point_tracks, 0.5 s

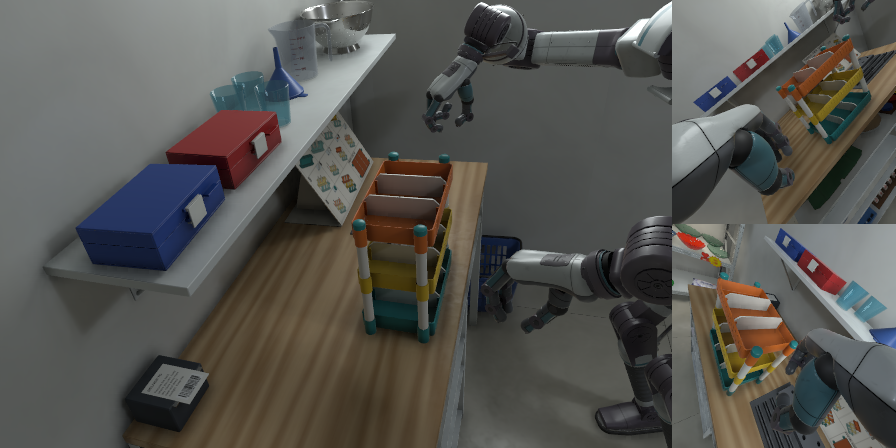R 281 -238 1279, 11 82 56, -92 30 -25, 21, tips 24 29 134, 25 86 135, 9 55 93. L 291 147 823, -11 76 64, 78 47 -41, 20, tips 22 -38 153, 34 -78 154, 9 -78 154. Base. Camera 883, -12 -82 -55
0: (447.9, 80.8, 1.212)
1: (454.4, 125.7, 1.284)
2: (440.3, 129.7, 1.275)
3: (0.024, 0.029, 0.134)
4: (0.025, 0.086, 0.135)
5: (0.009, 0.055, 0.093)
10: (544.1, 261.6, 0.746)
11: (527.6, 321.3, 0.815)
12: (504.4, 307.7, 0.832)
13: (0.022, -0.038, 0.153)
14: (0.034, -0.078, 0.154)
15: (0.009, -0.078, 0.154)
base: (0.000, 0.000, 0.000)

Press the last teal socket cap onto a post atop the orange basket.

0: (454.5, 67.0, 1.305)
1: (460.4, 109.5, 1.378)
2: (447.3, 113.2, 1.368)
3: (0.024, 0.030, 0.134)
10: (544.0, 261.6, 0.746)
11: (527.7, 321.5, 0.815)
12: (504.3, 307.7, 0.831)
